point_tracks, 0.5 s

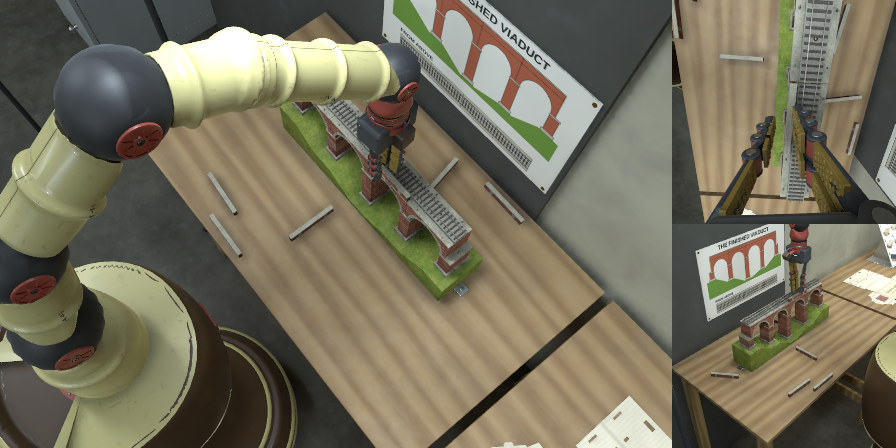R 85 -106 1165, 3 38 92, 71 -66 25, 22. Base. Camera 1298, -3 -38 -93
0: (385.3, 129.7, 1.054)
1: (374.1, 171.5, 1.160)
2: (390.3, 156.6, 1.170)
base: (0.000, 0.000, 0.000)

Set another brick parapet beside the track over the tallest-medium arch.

0: (363.0, 131.2, 1.054)
1: (357.3, 175.0, 1.158)
2: (366.4, 155.6, 1.172)
